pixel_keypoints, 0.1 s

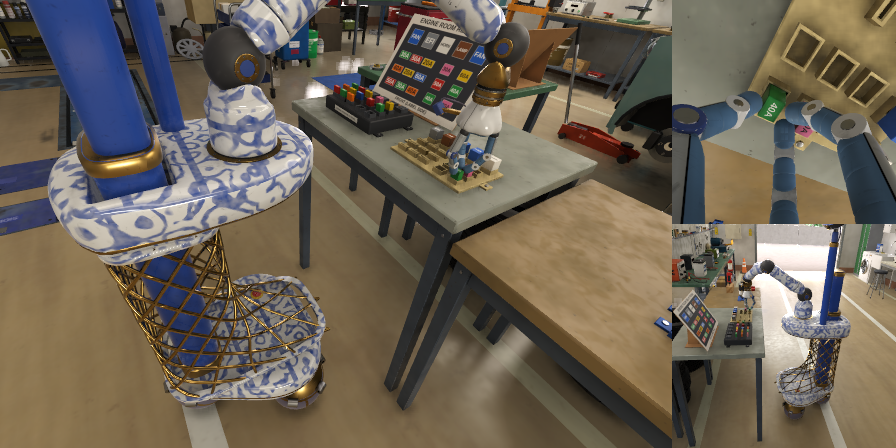R 298 -136 756, -7 77 64, 85 -29 44, 16, tips 0 -29 147, 8 5 147, -9 5 147. Base. Camera 1254, 7 -77 -63

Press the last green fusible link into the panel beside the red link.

R641341506618418504630412508t500500500i500500500m500500500 B500500500
